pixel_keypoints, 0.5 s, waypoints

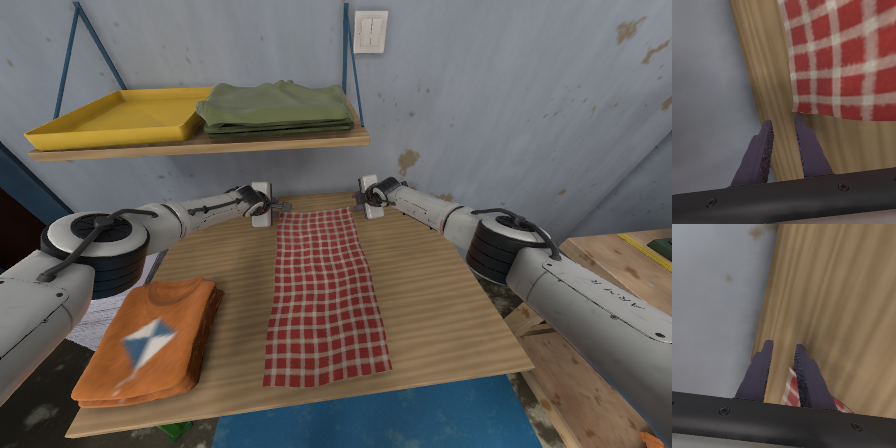R 77 -83 831, -22 0 98, 19 98 4, 30. L -220 -60 808, -1 -1 100, 1 100 1, 29. Base. Head -6 43. Camera 1378, 0 -73 -68

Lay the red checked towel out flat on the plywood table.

R531465460519456468522482467 L428475460439491466437466466 B500500500
